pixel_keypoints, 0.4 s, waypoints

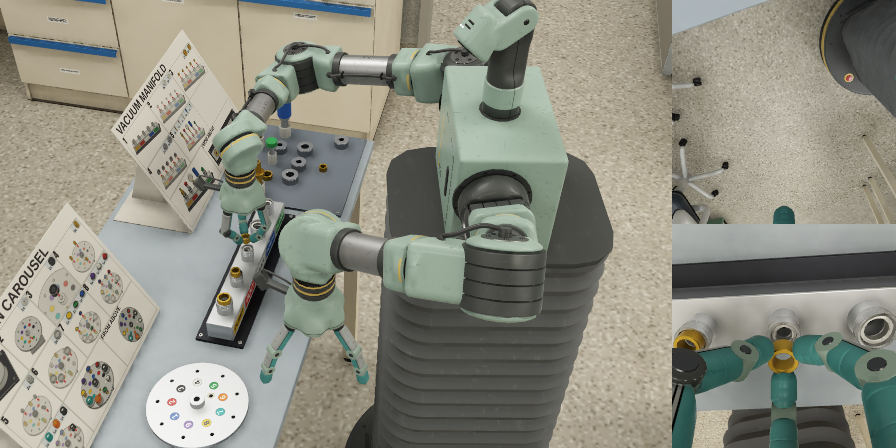R -187 22 1769, -1 73 68, 72 -47 51, 16, tips 0 -16 146, 14 7 146, -14 8 146. L -32 196 1299, -1 73 68, 0 -68 73, 142, tips 0 82 147, 71 -41 147, -71 -41 147. Base. Camera 2190, 1 -73 -68

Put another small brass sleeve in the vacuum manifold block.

R407459507407528509414520505t500504498i495496498m506497497 L477612500479631500477757500 B500500500
